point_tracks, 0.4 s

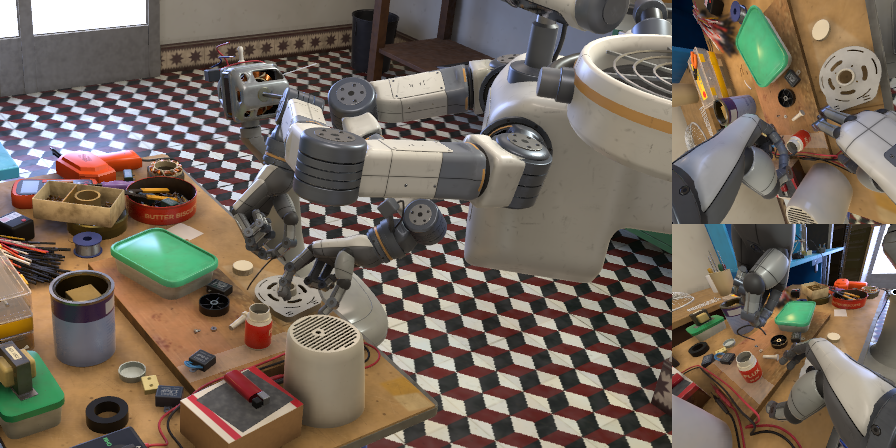R -48 119 1391, -50 85 -17, -80 -37 47, 59, tips 15 10 124, 24 83 125, 6 83 125, -10 40 66, -21 39 59. L -88 53 1336, 25 95 -17, 86 -30 -41, 0, tips 18 -40 107, 20 -51 108, 6 -45 63, -10 -43 56, -22 -42 51. Camera 826, 9 -88 -47
0: (342.6, 233.5, 1.412)
1: (324.5, 310.2, 1.373)
2: (284.5, 289.3, 1.409)
3: (0.015, 0.010, 0.124)
4: (0.024, 0.083, 0.125)
5: (0.006, 0.083, 0.125)
6: (-0.010, 0.040, 0.066)
7: (-0.021, 0.039, 0.059)
10: (256.7, 182.5, 1.356)
11: (281.2, 257.1, 1.332)
12: (269.9, 260.9, 1.340)
13: (0.018, -0.040, 0.107)
14: (0.020, -0.051, 0.108)
15: (0.006, -0.045, 0.063)
16: (-0.010, -0.043, 0.056)
17: (-0.022, -0.042, 0.051)

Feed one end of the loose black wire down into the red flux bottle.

0: (342.6, 233.6, 1.412)
1: (324.5, 310.4, 1.373)
2: (284.5, 289.4, 1.409)
7: (-0.021, 0.040, 0.059)
10: (256.6, 184.4, 1.362)
11: (281.2, 258.2, 1.334)
12: (269.8, 262.1, 1.342)
13: (0.018, -0.045, 0.104)
14: (0.021, -0.046, 0.105)
17: (-0.021, -0.041, 0.051)
